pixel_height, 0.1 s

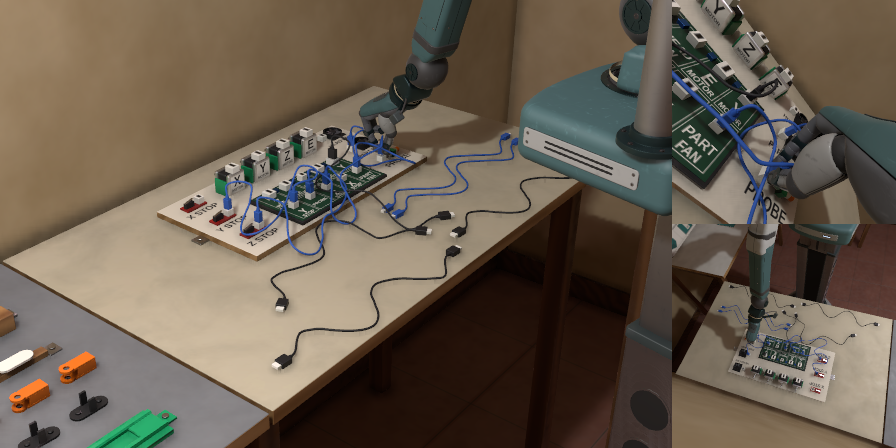R 83 825 1787, 9 98 17, -75 -4 66, 0, tips 14 37 124, 16 56 126, 7 45 63. Base. Camera 867, 0 49 87, 100 1 0

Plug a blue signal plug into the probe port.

R380151031500499499500t507540477i509459473m500500499 B500500500
